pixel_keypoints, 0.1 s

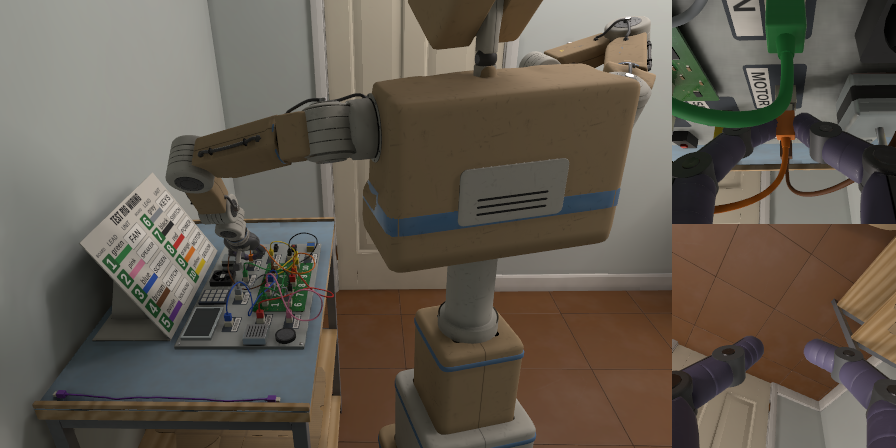R 463 -105 1374, -3 81 58, -89 24 -38, 26, tips 0 -21 146, 0 21 147. L -242 93 1474, 7 42 91, -100 4 6, 6, tips 0 12 145, 0 -10 146. Base. Camera 772, -5 -89 -45

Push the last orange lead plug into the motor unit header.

R683378500680437501665442499t500499500i500501500 L406528504412552503418552503t500475486i500535477 B500500500
